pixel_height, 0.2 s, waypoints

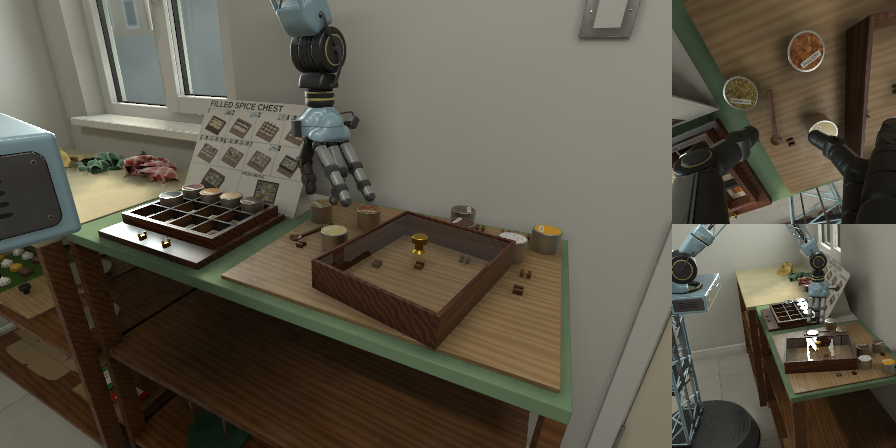R -30 264 799, 1 100 -4, 59 -4 -81, 66, tips 0 -46 176, 30 123 158, 0 43 178, -30 125 157. Base. Camera 381, 0 40 92, 100 0 0

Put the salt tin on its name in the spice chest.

R351191118500505500499t500500500i500502499m500500500r500499500
